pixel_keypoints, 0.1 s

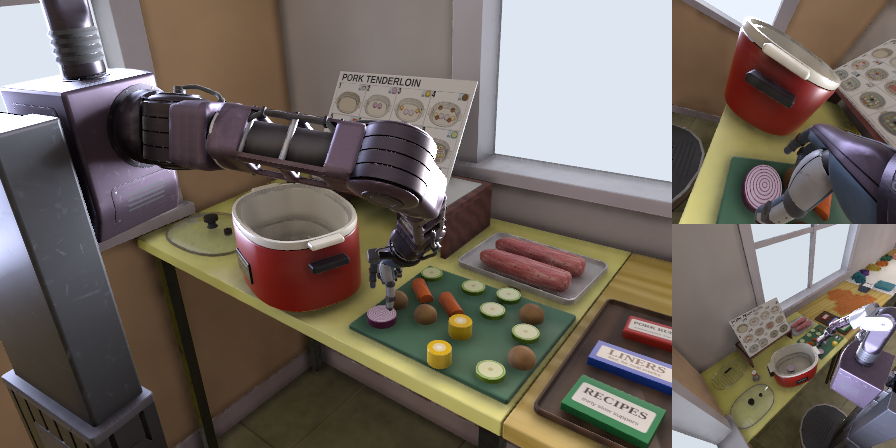R 86 132 1003, -6 92 39, -31 -39 87, 47, tips 13 -1 104, 13 80 106, 5 36 62, -9 34 55, -18 33 50. Base. Camera 628, -8 -90 -43

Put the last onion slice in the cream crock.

R550526507550623509538599504t500499500m500500500l500500499
